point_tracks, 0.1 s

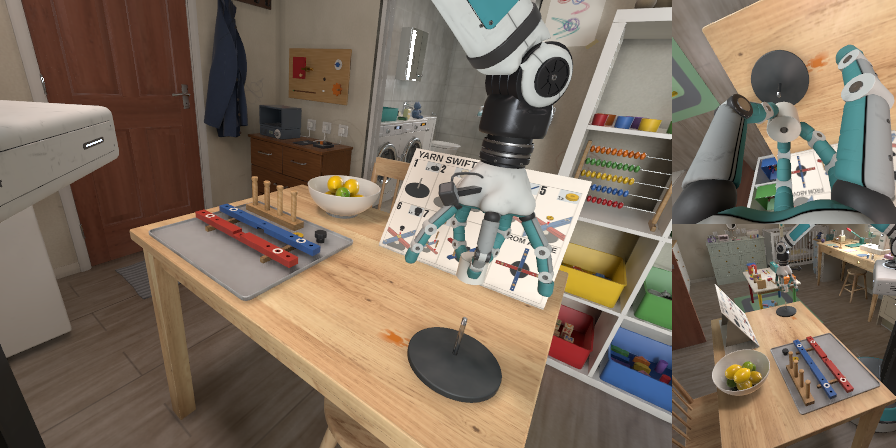R 206 56 484, -8 91 40, 36 -35 87, 32, tips 0 -24 146, 89 -29 145, 14 19 146, -14 19 146, -89 -29 145. Base. Camera 1175, 8 -91 -40
0: (495.3, 183.2, 0.436)
1: (473.5, 268.9, 0.461)
2: (473.1, 253.3, 0.506)
3: (0.000, -0.024, 0.146)
4: (0.089, -0.029, 0.145)
5: (0.014, 0.019, 0.146)
6: (-0.014, 0.019, 0.146)
7: (-0.089, -0.029, 0.145)
base: (0.000, 0.000, 0.000)

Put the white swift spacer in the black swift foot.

0: (500.2, 192.0, 0.436)
1: (478.5, 274.8, 0.468)
2: (477.9, 263.2, 0.499)
3: (0.000, -0.010, 0.138)
5: (0.005, 0.008, 0.140)
6: (-0.006, 0.008, 0.140)
